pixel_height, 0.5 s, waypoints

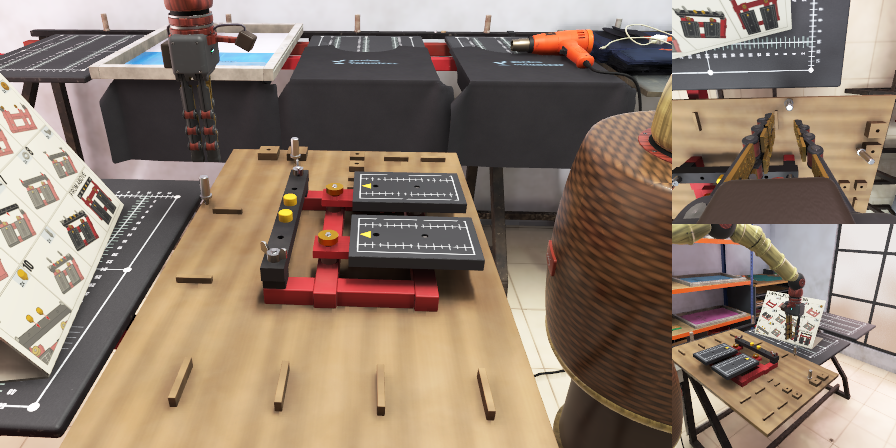R -211 330 842, 1 100 0, 4 0 100, 32. Camera 461, 0 50 87, 100 1 0

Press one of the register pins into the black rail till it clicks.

R200155105501500501500
